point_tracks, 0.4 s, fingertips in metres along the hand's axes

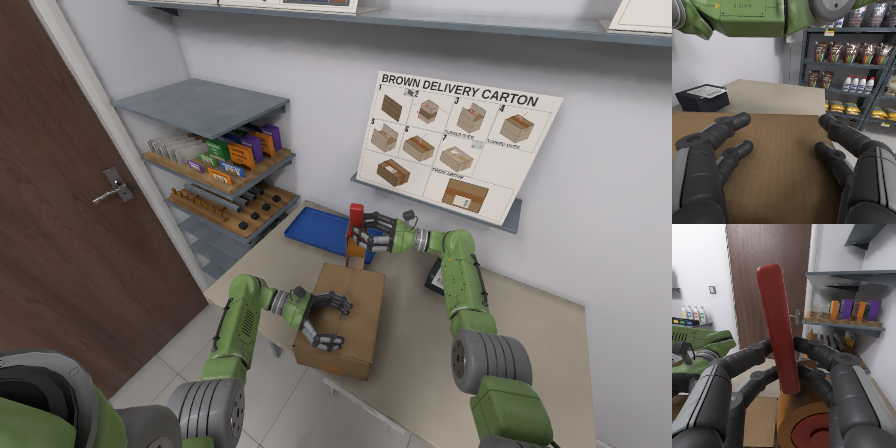R 60 14 738, -97 -17 18, 25 -70 67, 15, tips 17 -16 147, 18 15 147, -18 20 147, -18 -11 145. L 15 253 682, 95 32 -4, -25 66 -71, 75, tips 19 46 147, 18 -45 146, -18 -45 147, -18 46 147. Base. Camera 789, 0 -73 -68
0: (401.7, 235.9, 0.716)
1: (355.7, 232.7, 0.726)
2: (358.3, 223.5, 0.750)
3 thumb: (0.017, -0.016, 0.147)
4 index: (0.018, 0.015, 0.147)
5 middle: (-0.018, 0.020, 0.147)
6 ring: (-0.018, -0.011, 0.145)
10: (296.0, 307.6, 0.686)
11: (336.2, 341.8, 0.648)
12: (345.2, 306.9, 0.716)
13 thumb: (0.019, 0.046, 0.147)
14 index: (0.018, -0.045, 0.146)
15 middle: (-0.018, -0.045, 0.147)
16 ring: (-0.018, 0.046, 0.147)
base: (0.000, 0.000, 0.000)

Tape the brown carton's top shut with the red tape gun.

0: (404.6, 223.2, 0.689)
1: (357.4, 218.0, 0.704)
2: (358.9, 212.9, 0.718)
3 thumb: (0.018, 0.010, 0.134)
4 index: (0.018, -0.021, 0.125)
5 middle: (-0.018, -0.019, 0.125)
6 ring: (-0.018, 0.016, 0.129)
10: (296.4, 309.2, 0.689)
11: (336.2, 343.6, 0.652)
12: (345.2, 308.7, 0.719)
15 middle: (-0.018, -0.053, 0.147)
16 ring: (-0.018, 0.044, 0.147)
